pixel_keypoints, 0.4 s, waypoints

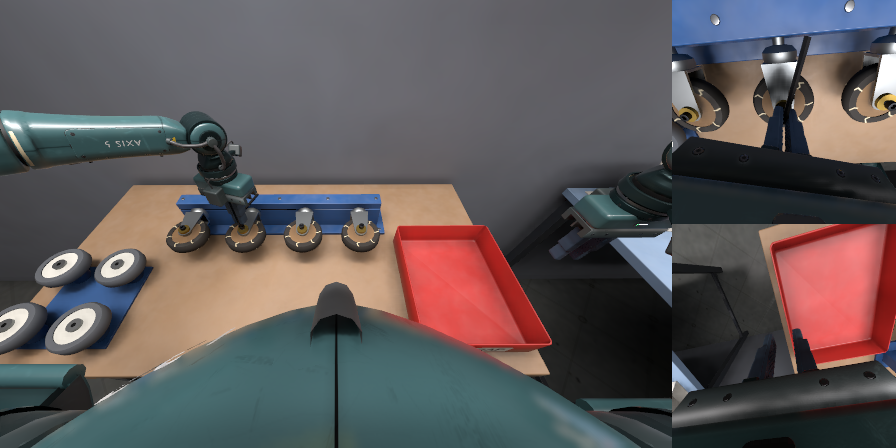R 420 50 405, 0 64 77, -100 1 0, 24. L -234 -16 545, -1 68 73, 95 22 -20, 5. Base. Head 0 50. Camera 549, 0 -64 -77

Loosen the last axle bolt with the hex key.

R797470499 L373419455399483472392480469 B500500500 E501500
